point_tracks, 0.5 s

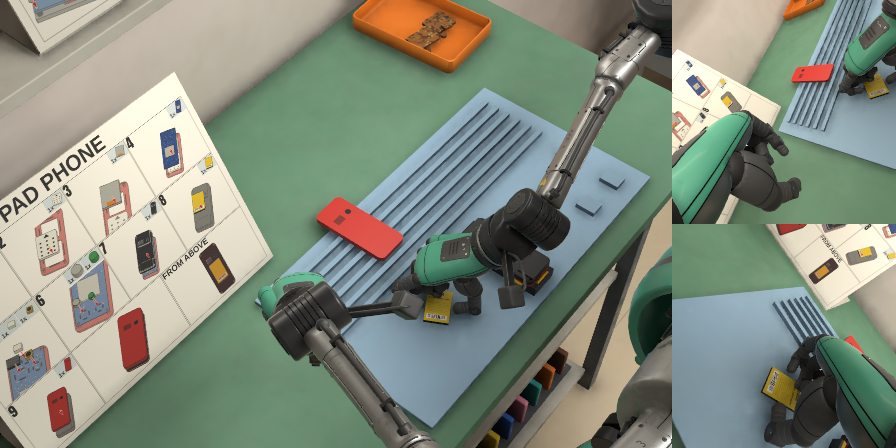R 136 114 1418, 1 63 78, -98 -14 12, 24, tips 17 19 106, 17 74 108, 6 43 74, -10 40 66, -21 39 59. L -27 135 1231, 1 63 77, 17 76 -63, 18, tips 15 -24 124, 16 -69 125, 7 -44 75, -10 -40 66, -21 -39 59. Base. Camera 1180, -1 -63 -78
0: (442.8, 253.8, 1.324)
1: (452.7, 310.6, 1.415)
2: (419.8, 305.6, 1.420)
3: (0.017, 0.019, 0.106)
4: (0.017, 0.074, 0.108)
5: (0.006, 0.043, 0.074)
6: (-0.010, 0.040, 0.066)
7: (-0.021, 0.039, 0.059)
10: (309.0, 277.6, 1.138)
11: (314.2, 352.2, 1.219)
12: (309.1, 325.4, 1.242)
13: (0.015, -0.024, 0.124)
14: (0.016, -0.069, 0.125)
15: (0.007, -0.044, 0.075)
16: (-0.010, -0.040, 0.066)
17: (-0.021, -0.039, 0.059)
base: (0.000, 0.000, 0.000)

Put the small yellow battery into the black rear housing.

0: (442.6, 254.6, 1.326)
1: (450.0, 311.0, 1.417)
2: (421.7, 306.8, 1.421)
3: (0.017, 0.023, 0.106)
4: (0.017, 0.068, 0.108)
10: (309.0, 277.5, 1.138)
11: (314.2, 352.1, 1.219)
12: (309.0, 325.3, 1.243)
14: (0.015, -0.069, 0.125)
15: (0.006, -0.044, 0.074)
